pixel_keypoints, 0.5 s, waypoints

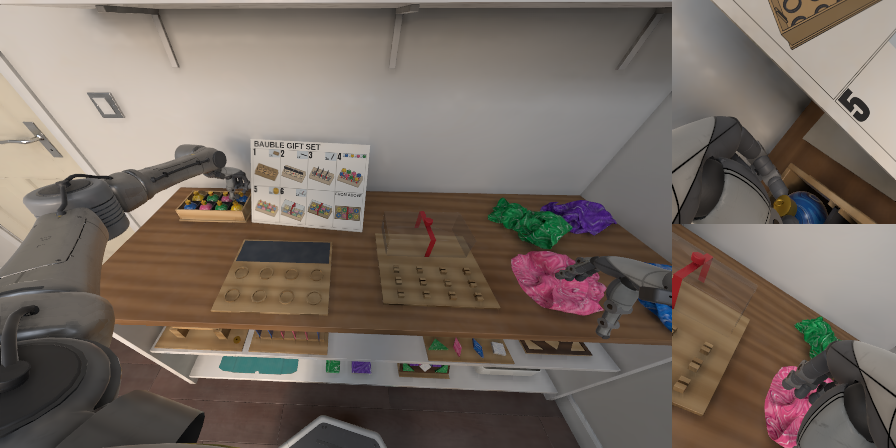R 491 153 448, 0 74 67, 24 -65 72, 104, tips 9 -10 133, 25 112 135, 6 113 135, -11 113 131. L -380 -115 897, 0 74 67, -43 61 -67, 7, tips 17 -34 122, 18 -67 123, 7 -47 71, -11 -45 63. Base. Head 14 42. Camera 1373, 0 -74 -67

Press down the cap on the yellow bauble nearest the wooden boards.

R795556500t500500500i500500500r500500500 L393407475398453473406446482t499504500i499494500m500500508r500501508 B500500500
